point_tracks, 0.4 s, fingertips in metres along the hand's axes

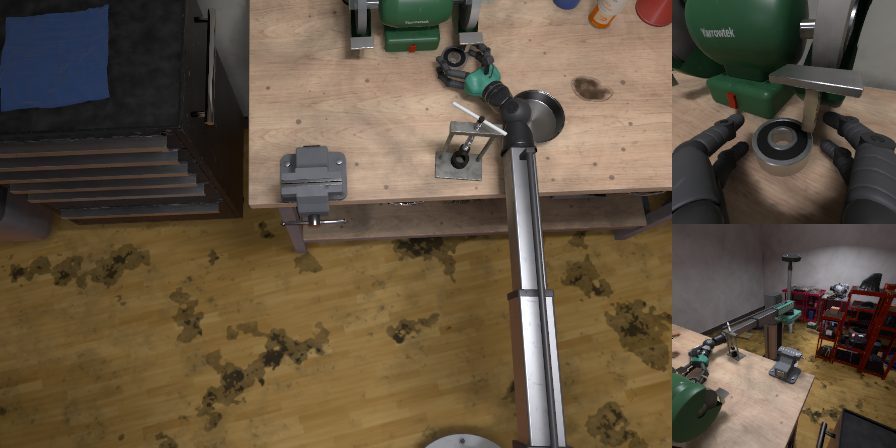R 326 -450 1386, -47 -72 51, 87 -48 12, 88, tips 18 -52 147, 18 52 147, -18 52 147, -18 -52 147. Camera 1255, -1 -26 -97
0: (483.1, 82.1, 1.325)
1: (439.0, 64.9, 1.380)
2: (472.7, 47.4, 1.392)
3 thumb: (0.018, -0.052, 0.147)
4 index: (0.018, 0.052, 0.147)
5 middle: (-0.018, 0.052, 0.147)
6 ring: (-0.018, -0.052, 0.147)

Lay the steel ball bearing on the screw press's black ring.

0: (483.5, 81.1, 1.326)
1: (443.3, 61.4, 1.382)
2: (470.7, 48.0, 1.392)
3 thumb: (0.018, -0.040, 0.147)
4 index: (0.018, 0.036, 0.146)
5 middle: (-0.018, 0.036, 0.146)
6 ring: (-0.018, -0.036, 0.146)
